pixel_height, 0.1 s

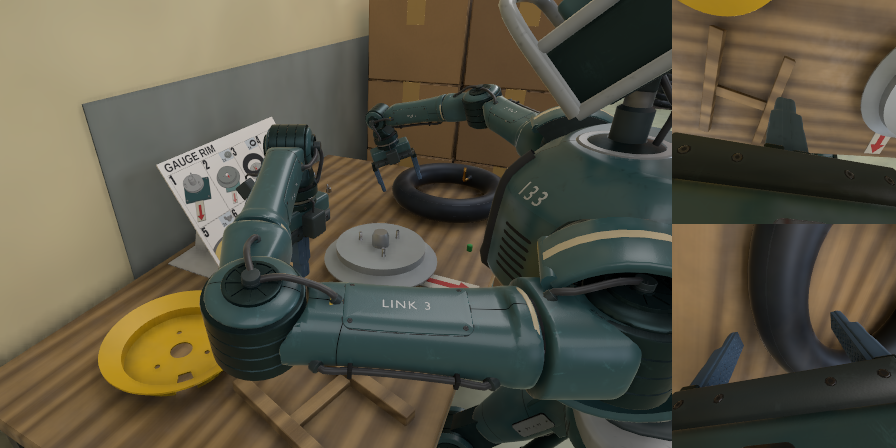R 182 515 1205, 34 94 2, 94 -34 2, 100. L -67 404 590, 1 100 1, 58 -1 81, 0. Base. Camera 584, -1 48 88, 100 2 0

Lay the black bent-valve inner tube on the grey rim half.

R402187048500500500500 L300268181 B500500500
